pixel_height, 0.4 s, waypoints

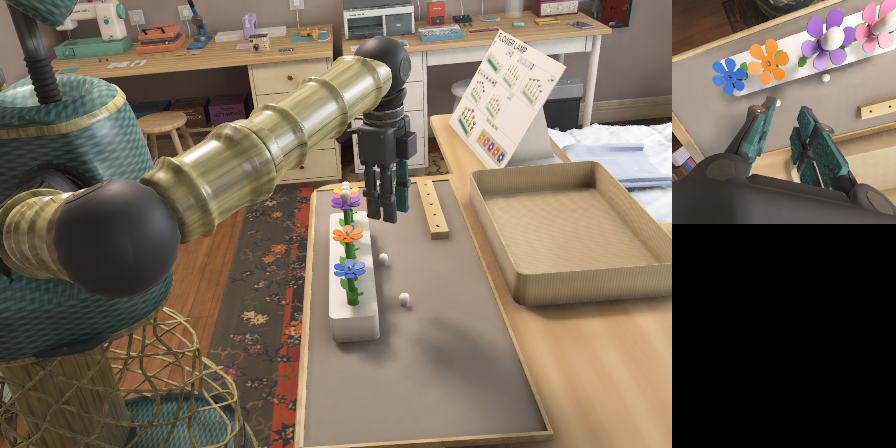R 44 472 896, 0 100 0, 54 0 84, 30. Base. Camera 673, -4 49 87, 100 9 0

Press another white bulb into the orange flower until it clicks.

R401243136500550499500 B500500500
